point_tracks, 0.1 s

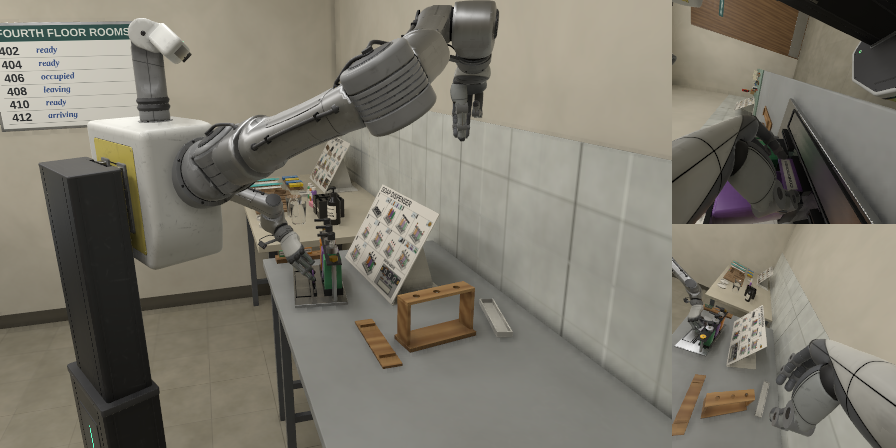R 261 -192 1108, 2 96 29, 23 -29 93, 32, tips 15 26 134, 26 74 135, 7 75 136, -11 44 71. L -78 162 1708, 66 71 24, -11 -22 97, 29, tips 13 -19 134, 17 -79 135, 7 -49 67, -11 -46 60. Base. Camera 1550, -3 -95 -30
0: (463.1, 71.2, 1.073)
1: (460.1, 132.7, 1.084)
2: (460.4, 129.4, 1.132)
3: (0.015, 0.026, 0.134)
4: (0.026, 0.074, 0.135)
5: (0.007, 0.075, 0.136)
6: (-0.011, 0.044, 0.071)
10: (285.4, 247.3, 1.679)
11: (310.3, 271.2, 1.732)
12: (311.3, 276.0, 1.684)
13: (0.013, -0.019, 0.134)
14: (0.017, -0.079, 0.135)
15: (0.007, -0.049, 0.067)
16: (-0.011, -0.046, 0.060)
base: (0.000, 0.000, 0.000)

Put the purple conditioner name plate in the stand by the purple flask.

0: (463.1, 71.2, 1.073)
1: (460.1, 132.7, 1.084)
2: (460.5, 129.4, 1.133)
3: (0.014, 0.026, 0.134)
6: (-0.011, 0.044, 0.070)
10: (285.4, 247.5, 1.680)
11: (310.4, 272.1, 1.725)
12: (311.1, 275.6, 1.692)
13: (0.012, -0.024, 0.133)
14: (0.018, -0.074, 0.135)
16: (-0.011, -0.045, 0.061)
